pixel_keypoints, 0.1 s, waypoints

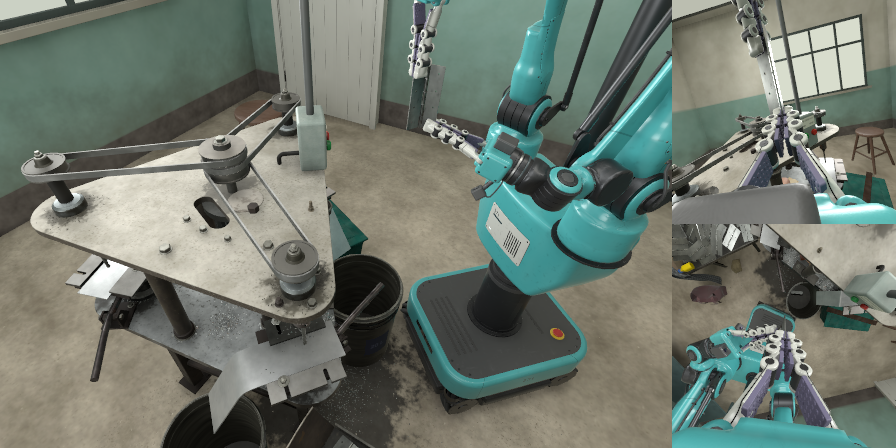R 148 -282 675, 1 73 68, -45 -61 66, 1. L 195 -194 750, -84 -51 19, 50 -59 63, 1. Camera 1458, 0 -73 -68

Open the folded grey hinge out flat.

R592150500581266502582262498 L653404485599357481597361486
